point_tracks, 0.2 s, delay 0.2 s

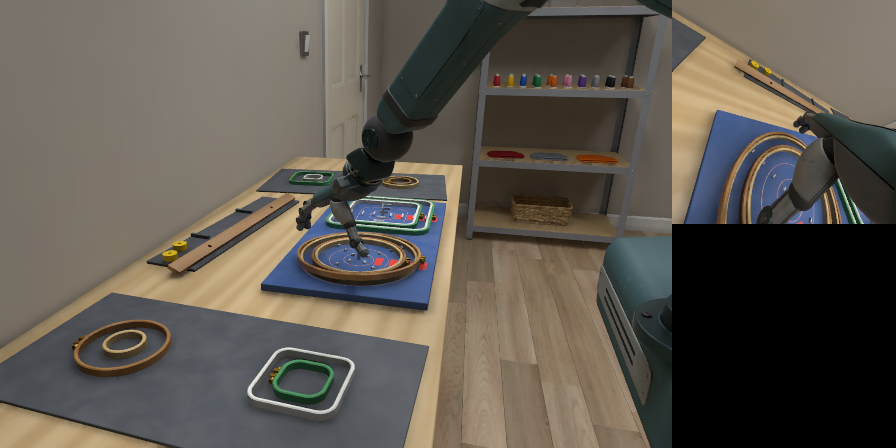R -9 37 898, 0 94 34, -65 -26 72, 96, tips 15 -36 106, 21 130 107, 4 130 108. Base. Camera 400, 0 -94 -34
0: (329.8, 178.4, 0.857)
1: (352.0, 254.1, 0.856)
2: (309.9, 235.0, 0.939)
3: (0.015, -0.036, 0.106)
4: (0.021, 0.130, 0.107)
5: (0.004, 0.130, 0.108)
base: (0.000, 0.000, 0.000)

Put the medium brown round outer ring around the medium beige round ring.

0: (322.6, 199.6, 0.857)
1: (345.2, 275.1, 0.858)
2: (302.5, 254.4, 0.939)
3: (0.015, -0.037, 0.106)
